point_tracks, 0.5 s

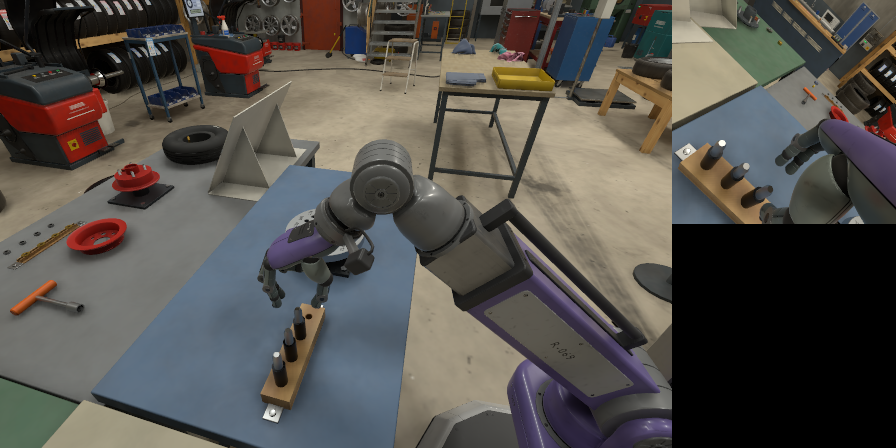R -58 110 490, 1 81 59, -99 -8 13, 42, tips 15 19 122, 24 76 123, 7 76 123, -8 31 78, -18 32 70. Camera 492, -1 -81 -59
0: (287.9, 232.7, 0.419)
1: (316.2, 299.3, 0.485)
2: (275.8, 294.8, 0.494)
3: (0.015, 0.019, 0.122)
4: (0.024, 0.076, 0.123)
5: (0.007, 0.076, 0.123)
6: (-0.008, 0.031, 0.078)
7: (-0.018, 0.032, 0.070)

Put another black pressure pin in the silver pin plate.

0: (290.8, 261.3, 0.448)
1: (312.3, 319.9, 0.515)
2: (283.6, 316.4, 0.521)
3: (0.015, 0.027, 0.122)
4: (0.024, 0.070, 0.123)
5: (0.007, 0.067, 0.123)
6: (-0.008, 0.031, 0.077)
7: (-0.018, 0.032, 0.071)
